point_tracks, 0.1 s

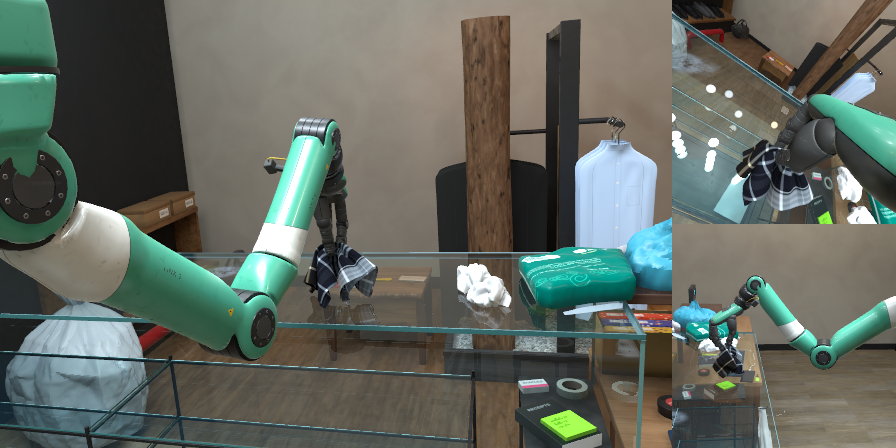R -9 42 1238, 7 97 22, 23 -23 94, 0, tips 21 44 154, 32 64 155, 6 64 154. Camera 1478, -7 -97 -22
0: (326.3, 187.1, 1.211)
1: (329.5, 244.3, 1.228)
2: (331.8, 241.9, 1.247)
3: (0.021, 0.044, 0.154)
4: (0.032, 0.064, 0.155)
5: (0.006, 0.064, 0.154)

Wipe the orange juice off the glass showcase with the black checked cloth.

0: (326.4, 187.0, 1.211)
1: (329.5, 244.3, 1.228)
2: (331.8, 241.8, 1.247)
3: (0.024, 0.074, 0.142)
4: (0.029, 0.047, 0.147)
5: (0.007, 0.055, 0.150)
